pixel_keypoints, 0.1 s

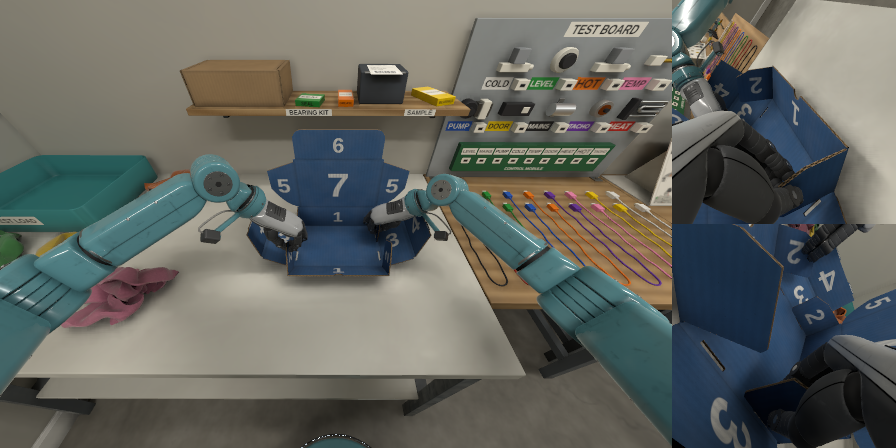R 121 16 645, -6 42 90, -100 -9 -3, 0, tips 13 43 122, 21 55 124, 4 56 124. L -114 53 530, -9 59 81, -100 -3 -9, 0, tips 15 -42 122, 20 -55 124, 4 -55 124. Base. Head 0 44. Camera 1287, 0 -72 -69

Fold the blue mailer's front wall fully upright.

R551484521544513516537513516t505519492i498487494m501494498 L449479533449526527457526527t502482492i500514494m500505498 B500500500 E500500
